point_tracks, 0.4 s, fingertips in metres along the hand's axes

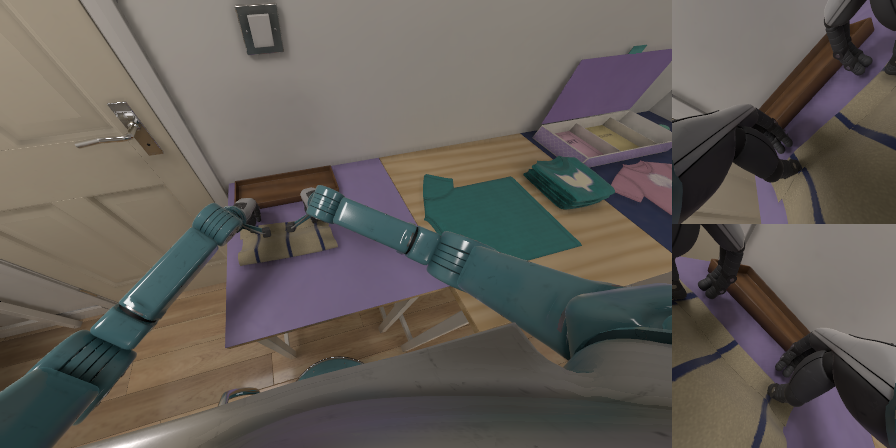R -74 -29 694, -2 49 87, -32 -83 45, 22, tips 15 28 124, 21 65 125, 4 65 125. L -241 1 673, -3 47 88, 12 88 -47, 22, tips 15 -28 124, 21 -65 125, 4 -65 125. Base. Camera 569, 0 -58 -82
0: (307.8, 189.9, 0.589)
1: (313.0, 219.3, 0.684)
2: (309.2, 208.2, 0.703)
3 thumb: (0.015, 0.028, 0.124)
4 index: (0.021, 0.065, 0.125)
5 middle: (0.004, 0.065, 0.125)
10: (241.4, 200.9, 0.568)
11: (254.6, 229.5, 0.663)
12: (255.2, 217.3, 0.683)
13 thumb: (0.015, -0.028, 0.124)
14 index: (0.021, -0.065, 0.125)
15 middle: (0.004, -0.065, 0.125)
base: (0.000, 0.000, 0.000)

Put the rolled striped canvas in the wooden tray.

0: (314.2, 191.0, 0.544)
1: (320.1, 228.7, 0.626)
2: (314.7, 209.9, 0.662)
3 thumb: (0.015, 0.015, 0.124)
4 index: (0.021, 0.078, 0.125)
5 middle: (0.004, 0.079, 0.125)
10: (231.0, 204.1, 0.520)
11: (246.7, 241.7, 0.602)
12: (247.9, 220.8, 0.639)
13 thumb: (0.015, -0.015, 0.124)
14 index: (0.021, -0.079, 0.125)
15 middle: (0.004, -0.079, 0.125)
